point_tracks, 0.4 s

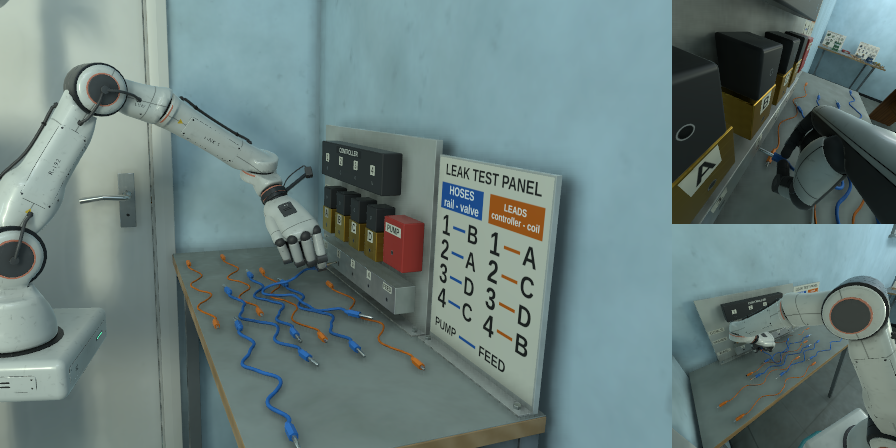R -44 111 1381, 28 91 32, 39 19 -90, 0, tips 25 52 154, 26 78 156, 9 64 88, -15 61 79, -31 60 72. Base. Camera 436, 2 -98 -21
0: (301.2, 224.0, 1.343)
1: (314.9, 268.4, 1.390)
2: (317.9, 270.7, 1.372)
3: (0.025, 0.052, 0.154)
4: (0.026, 0.078, 0.156)
5: (0.009, 0.064, 0.088)
6: (-0.015, 0.061, 0.079)
7: (-0.031, 0.060, 0.072)
base: (0.000, 0.000, 0.000)

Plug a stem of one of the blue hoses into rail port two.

0: (302.8, 225.3, 1.342)
1: (316.0, 269.7, 1.390)
2: (319.1, 272.0, 1.372)
3: (0.027, 0.068, 0.146)
4: (0.030, 0.060, 0.144)
6: (-0.014, 0.061, 0.079)
7: (-0.031, 0.060, 0.071)
